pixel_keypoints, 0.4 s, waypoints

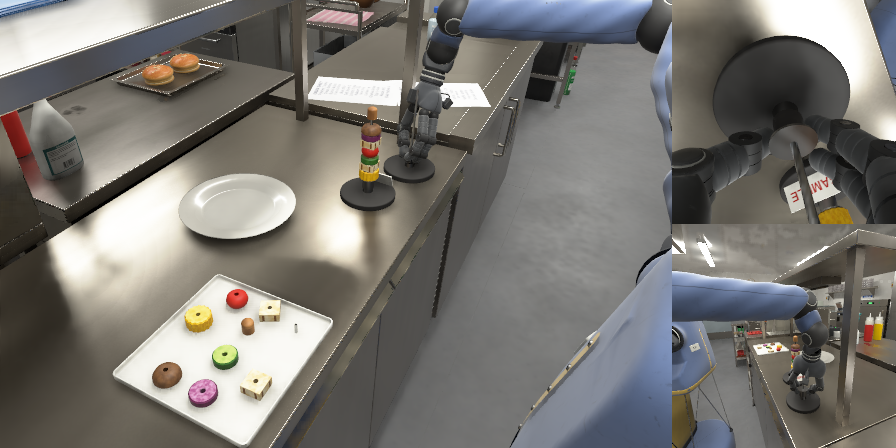R 188 -191 1319, -28 91 31, 39 40 -83, 25, tips 0 -17 178, 15 27 181, -15 34 178. Base. Camera 1552, 1 -81 -59

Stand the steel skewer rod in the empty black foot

R589324496569386496573391505t500509497i500495499m500501500 B500500500
